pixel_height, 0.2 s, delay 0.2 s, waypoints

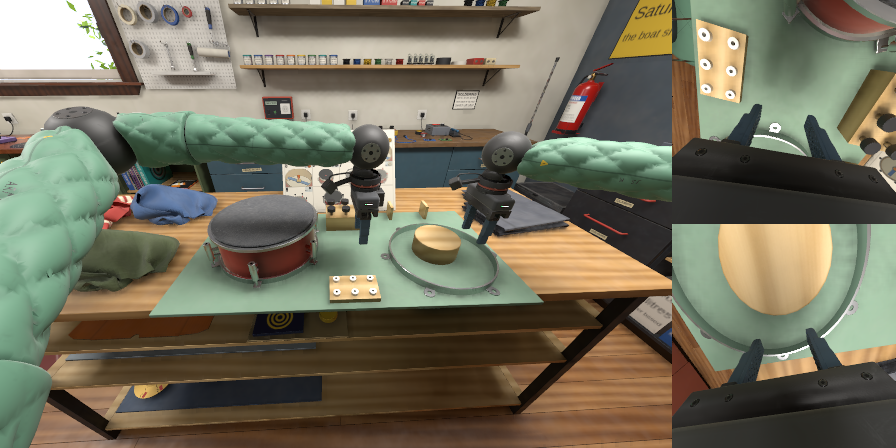R 369 344 500, -1 100 0, -7 0 100, 60. L 63 326 477, -1 100 0, -7 0 100, 60. Base. Head 1 32. Camera 422, 0 54 84, 100 0 0

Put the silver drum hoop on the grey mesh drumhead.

R493237059500499499500 L383242061501499499500 B500501500 E501500
